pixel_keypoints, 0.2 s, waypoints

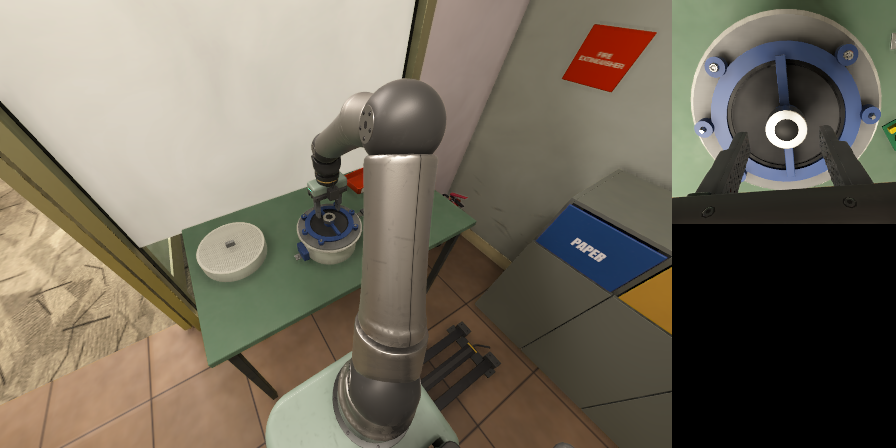R -26 -45 800, 0 68 73, 87 -36 34, 60. Base. Camera 723, 0 -68 -73

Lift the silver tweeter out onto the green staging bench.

R491433500481484500503472500
